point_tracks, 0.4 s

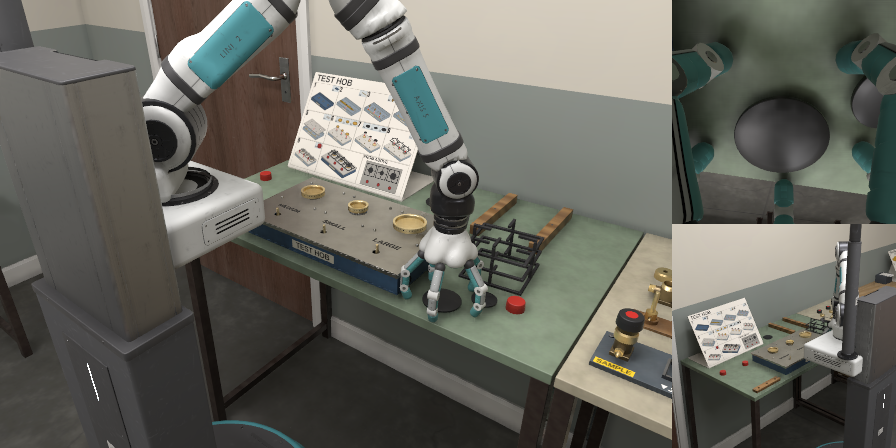R 209 137 1046, 3 88 47, 16 46 -87, 119, tips 0 -67 146, 64 -20 147, 39 55 146, -40 55 147, -66 -21 146. Base. Camera 632, -3 -88 -47
0: (447.8, 240.1, 0.989)
1: (432.0, 274.4, 1.106)
2: (456.0, 315.9, 0.985)
3: (0.000, -0.067, 0.146)
4: (0.064, -0.020, 0.147)
5: (0.039, 0.055, 0.146)
6: (-0.040, 0.055, 0.147)
7: (-0.066, -0.021, 0.146)
base: (0.000, 0.000, 0.000)

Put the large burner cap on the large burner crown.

0: (449.2, 238.4, 0.998)
1: (433.5, 273.0, 1.114)
2: (456.9, 312.9, 0.995)
3: (0.000, -0.065, 0.146)
4: (0.062, -0.021, 0.147)
5: (0.038, 0.052, 0.147)
6: (-0.038, 0.052, 0.147)
7: (-0.062, -0.020, 0.147)
